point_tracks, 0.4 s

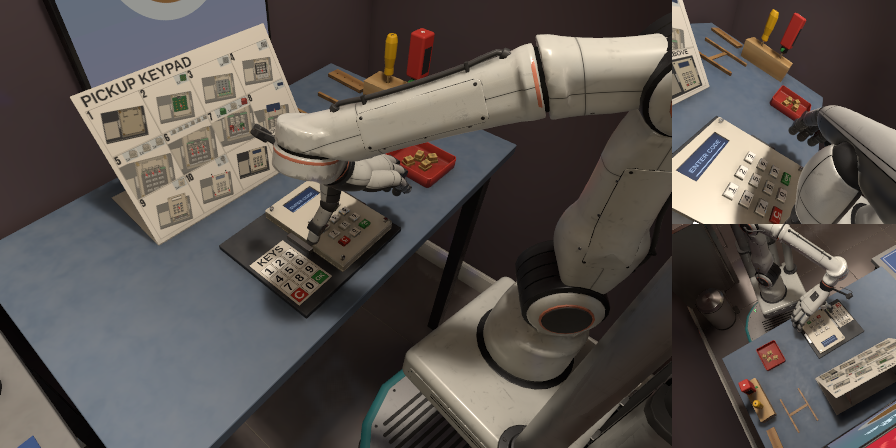R 25 -27 862, -5 62 78, 67 -56 49, 136, tips 22 -30 166, 29 163 168, 6 163 169, -18 164 164, -40 159 137. Base. Camera 1542, 1 -69 -73
0: (353.0, 162.4, 0.769)
1: (319.9, 232.4, 0.824)
2: (373.9, 186.9, 0.901)
3: (0.022, -0.030, 0.166)
4: (0.029, 0.163, 0.168)
5: (0.006, 0.163, 0.169)
6: (-0.018, 0.164, 0.164)
7: (-0.040, 0.159, 0.137)
base: (0.000, 0.000, 0.000)

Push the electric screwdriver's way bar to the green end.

0: (352.7, 161.5, 0.768)
1: (319.9, 231.7, 0.823)
2: (373.9, 186.1, 0.900)
4: (0.030, 0.163, 0.168)
7: (-0.040, 0.161, 0.137)
